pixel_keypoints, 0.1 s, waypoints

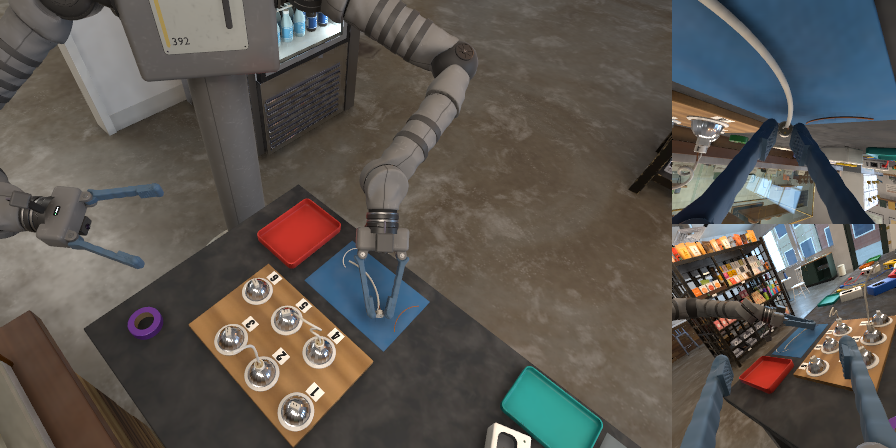R -335 1 721, 99 10 6, -6 91 -41, 124. L 86 169 798, -3 100 -2, 100 3 3, 16. Camera 756, 4 -62 -78

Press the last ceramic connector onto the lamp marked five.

R241490500 L547520450551617451540616451
